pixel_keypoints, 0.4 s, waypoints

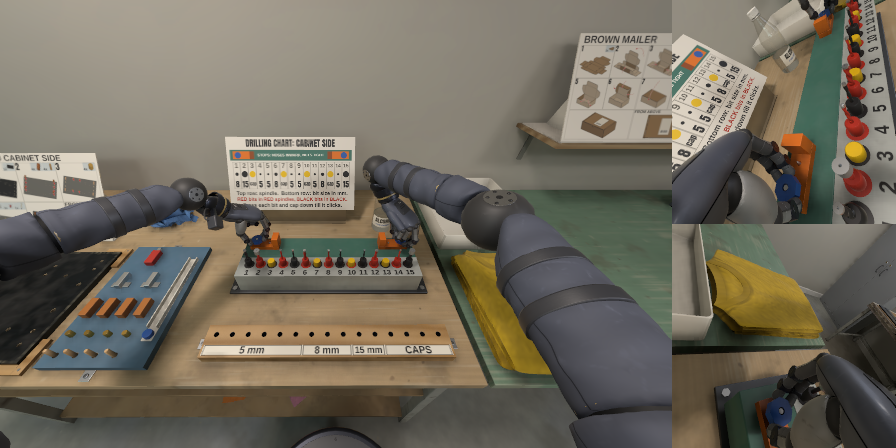R 194 44 674, 1 75 66, 72 45 -52, 23, tips 14 27 124, 25 65 126, 6 65 125, -10 43 56, -22 42 51. L -236 44 672, 0 75 67, -79 41 -46, 23, tips 16 -28 124, 24 -65 125, 6 -66 126, -10 -43 56, -22 -42 51. Base. Camera 584, 0 -75 -66

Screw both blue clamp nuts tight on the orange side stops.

R572472501556513503572526497t500498500i500502500m500502500r500499500l500500500 L410473502413526498428515505t500501500i500498500m500498500r500501500l500500500 B500500500
